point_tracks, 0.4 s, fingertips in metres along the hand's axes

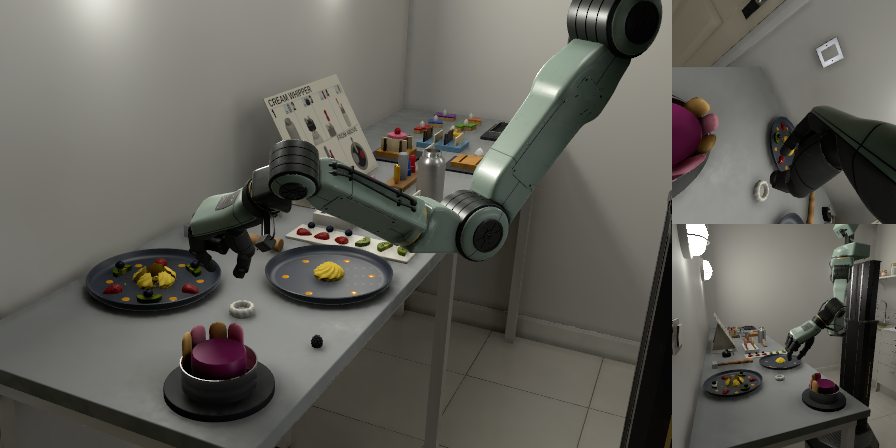R -184 70 1266, 0 69 72, -96 -21 19, 15, tips 19 32 149, 20 81 150, 8 52 89, -13 48 79. Base. Camera 672, 3 -93 -36
0: (215.7, 214.6, 1.179)
1: (233.6, 267.7, 1.263)
2: (213.8, 263.2, 1.269)
3 thumb: (0.019, 0.032, 0.149)
4 index: (0.020, 0.081, 0.150)
5 middle: (0.008, 0.052, 0.089)
6 ring: (-0.013, 0.048, 0.079)
base: (0.000, 0.000, 0.000)

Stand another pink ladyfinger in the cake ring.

0: (239.4, 193.4, 1.270)
1: (256.1, 244.1, 1.353)
2: (237.9, 239.7, 1.361)
4 index: (0.020, 0.080, 0.151)
5 middle: (0.007, 0.052, 0.089)
